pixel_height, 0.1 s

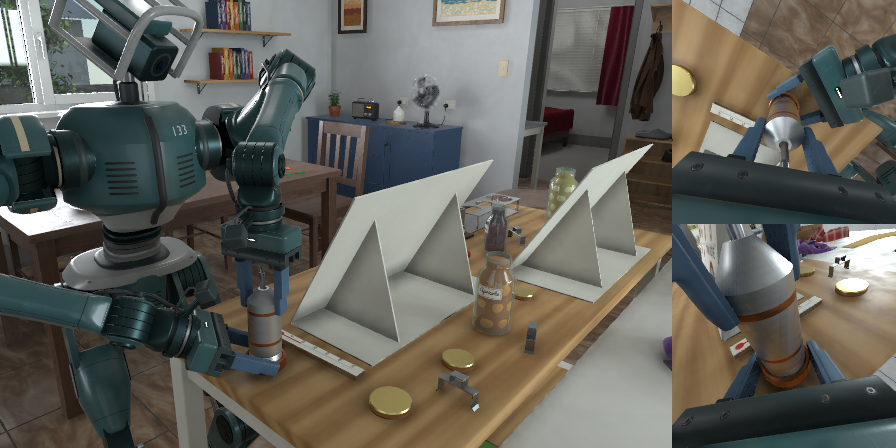R -108 441 692, 85 44 30, 33 0 -94, 62. L -107 347 692, 0 100 0, -89 0 45, 50. Base. Camera 457, 0 31 95, 100 -1 0

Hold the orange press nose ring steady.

R264354016500500500491 L263305102500507500493 B500500500
